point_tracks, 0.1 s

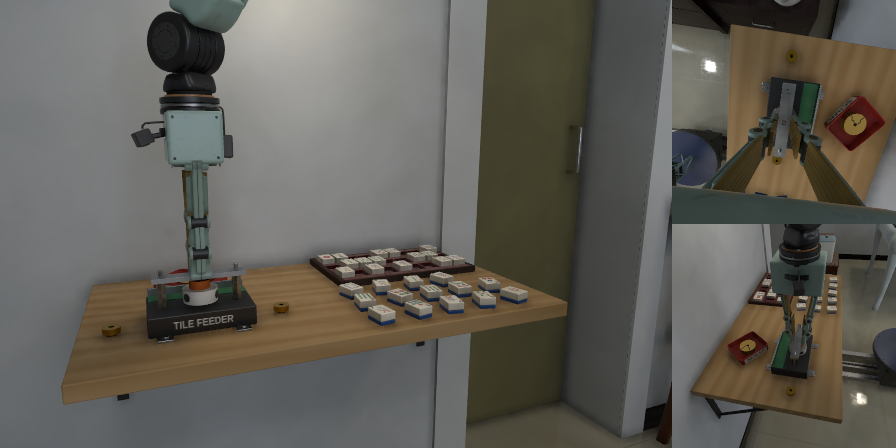R -224 63 806, 0 98 18, -36 -17 92, 23. Camera 312, 0 -98 -18
0: (194.0, 188.3, 0.784)
1: (199.6, 264.5, 0.786)
2: (196.7, 258.1, 0.826)

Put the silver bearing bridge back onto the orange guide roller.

0: (194.1, 188.9, 0.785)
1: (200.0, 266.1, 0.780)
2: (196.3, 257.7, 0.833)
